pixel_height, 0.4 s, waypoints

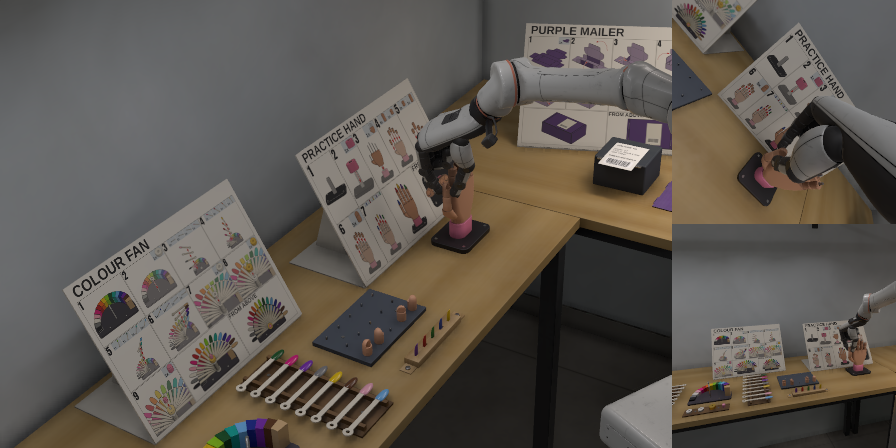R 161 1050 1878, 5 98 17, -93 -2 37, 4, tips 22 47 176, 23 80 178, 9 64 89, -15 61 80, -31 59 73. Base. Camera 1200, -3 51 86, 100 6 0

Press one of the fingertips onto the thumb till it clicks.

R444184156500500500506t500494500i498507500m500499501r500500500l501499500 B500500500
